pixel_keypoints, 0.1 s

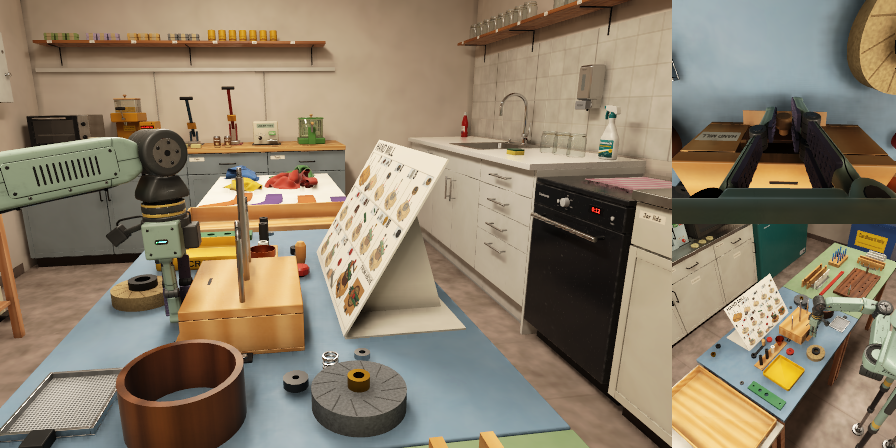R -252 133 730, 5 97 24, -14 -23 96, 18. Base. Camera 337, -1 -97 -25

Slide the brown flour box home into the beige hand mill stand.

R332515500339632492345614508
